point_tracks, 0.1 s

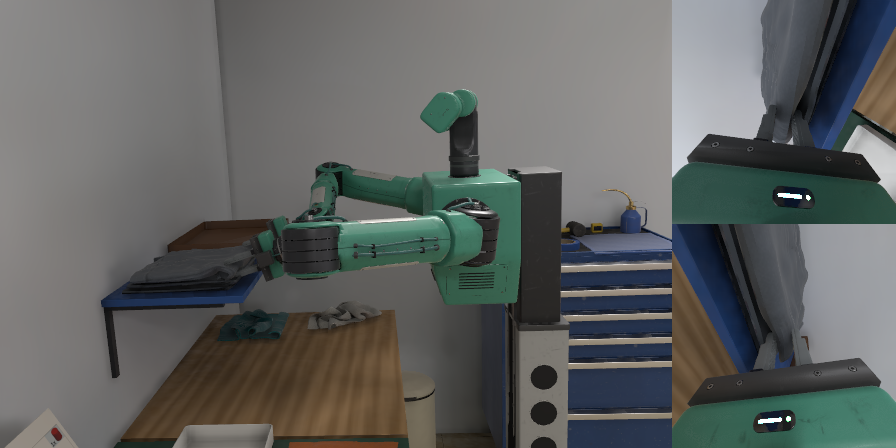R -237 69 1684, -94 33 12, -34 -93 -14, 24. L -253 107 1491, -94 33 13, 34 93 15, 23. Base. Camera 753, -5 -98 -18
0: (289.2, 234.1, 1.669)
1: (251.5, 255.6, 1.687)
2: (245.7, 240.9, 1.681)
10: (276.4, 251.2, 1.475)
11: (234.1, 275.2, 1.494)
12: (227.6, 258.9, 1.488)
base: (0.000, 0.000, 0.000)

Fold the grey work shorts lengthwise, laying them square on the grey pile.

0: (289.1, 233.6, 1.669)
1: (251.4, 255.1, 1.686)
2: (245.6, 240.4, 1.680)
10: (276.3, 250.5, 1.475)
11: (234.0, 274.5, 1.494)
12: (227.3, 258.0, 1.488)
